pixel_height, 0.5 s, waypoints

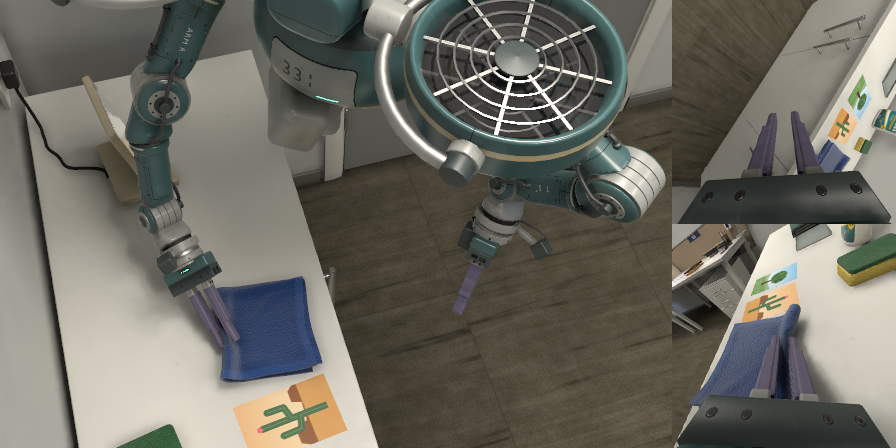R -150 1410 597, 48 46 -75, -85 47 -26, 12. L 230 1371 645, -26 84 -48, -40 -54 -74, 20. Camera 1439, 2 87 50, 100 -2 0

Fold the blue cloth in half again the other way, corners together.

R226336030500500500516 L461301068
